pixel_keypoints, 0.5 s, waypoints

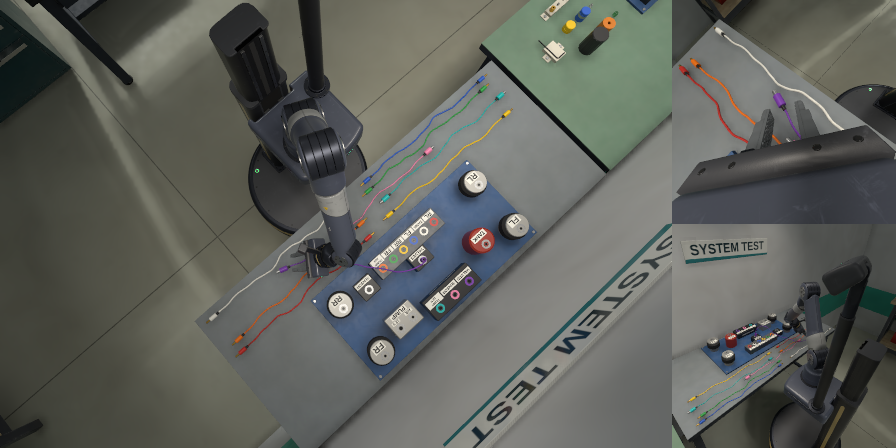R -124 119 1294, -69 20 70, -13 -98 15, 33. Base. Camera 1370, 0 -14 -99

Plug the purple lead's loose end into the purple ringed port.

R482539538456570520451546520 B500500500
